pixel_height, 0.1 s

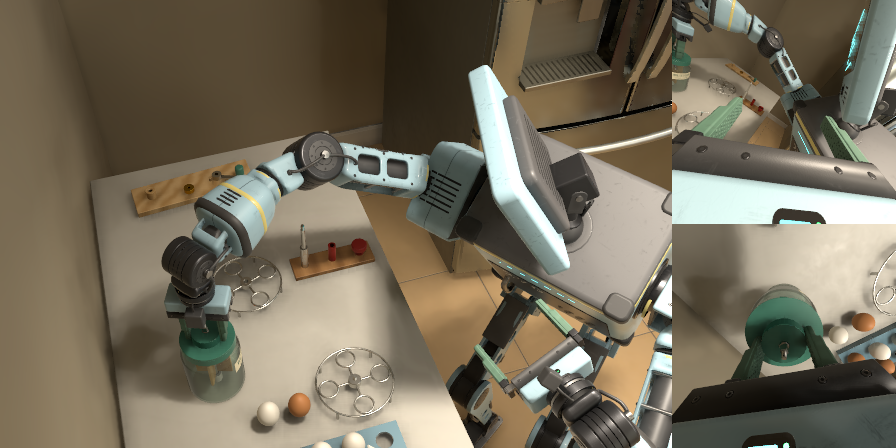R -260 1204 823, 0 100 0, 100 0 -8, 55. L 264 1003 686, -47 7 88, 81 -35 46, 110. Base. Camera 1372, -1 74 67, 100 1 0

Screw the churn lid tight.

R207338145501506499491 L510330368500500500500
